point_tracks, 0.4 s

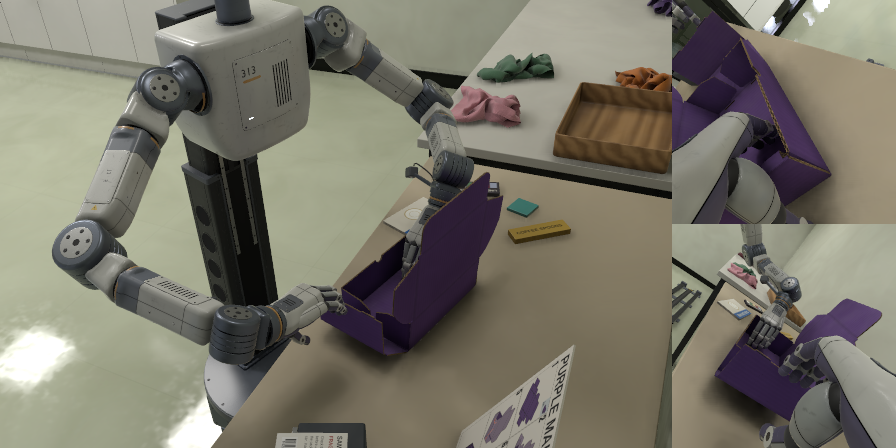R -36 175 1197, 37 50 78, 54 -80 25, 56, tips 15 11 124, 21 83 125, 4 83 125, -13 83 122, -28 85 109. L 195 88 1504, 12 83 54, 67 -47 57, 96, tips 15 8 123, 21 -105 124, 4 -107 125, -13 -107 121, -28 -103 103. Base. Camera 964, -7 -82 -57
0: (286.3, 292.9, 1.103)
1: (303.1, 338.9, 1.187)
2: (326.7, 303.1, 1.207)
3: (0.015, 0.011, 0.124)
4: (0.021, 0.083, 0.125)
5: (0.004, 0.083, 0.125)
6: (-0.013, 0.083, 0.122)
7: (-0.028, 0.085, 0.109)
10: (419.2, 217.7, 1.439)
11: (437.1, 249.6, 1.537)
12: (406.1, 275.6, 1.471)
13: (0.015, 0.008, 0.123)
14: (0.021, -0.105, 0.124)
15: (0.004, -0.107, 0.125)
16: (-0.013, -0.107, 0.121)
17: (-0.028, -0.103, 0.103)
base: (0.000, 0.000, 0.000)

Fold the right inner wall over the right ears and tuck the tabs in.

0: (293.8, 322.6, 1.150)
1: (311.2, 363.3, 1.236)
2: (334.0, 325.7, 1.254)
3: (0.015, 0.009, 0.124)
4: (0.021, 0.085, 0.125)
5: (0.004, 0.085, 0.125)
6: (-0.013, 0.085, 0.122)
7: (-0.028, 0.087, 0.109)
10: (419.1, 224.8, 1.449)
11: (436.6, 253.6, 1.548)
12: (409.1, 279.3, 1.494)
13: (0.015, 0.008, 0.124)
14: (0.021, -0.106, 0.124)
15: (0.005, -0.087, 0.129)
16: (-0.013, -0.106, 0.122)
17: (-0.028, -0.104, 0.102)
